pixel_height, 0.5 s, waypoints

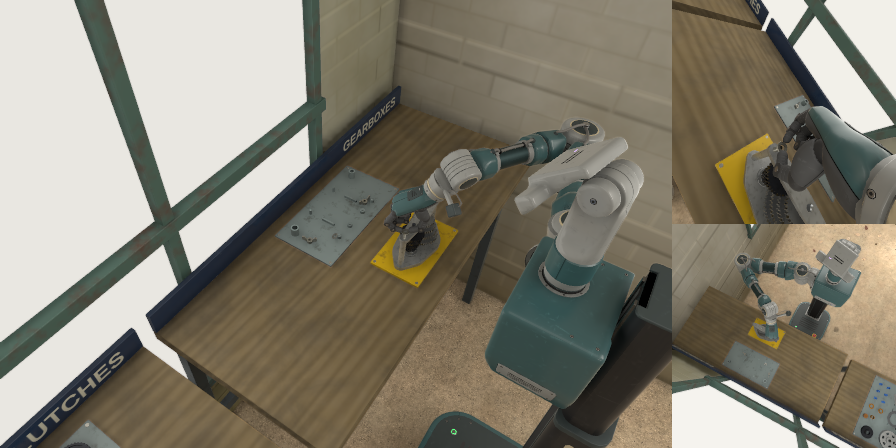R 170 957 867, 0 100 0, -100 0 8, 6, tips 17 32 107, 18 60 107, 6 44 67, -10 42 60, -21 40 55. Base. Camera 1091, 0 73 68, 100 0 0

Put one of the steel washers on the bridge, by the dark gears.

R403233127500502501497t500501499i500497498m500500500r500500499l500500500 B500500500
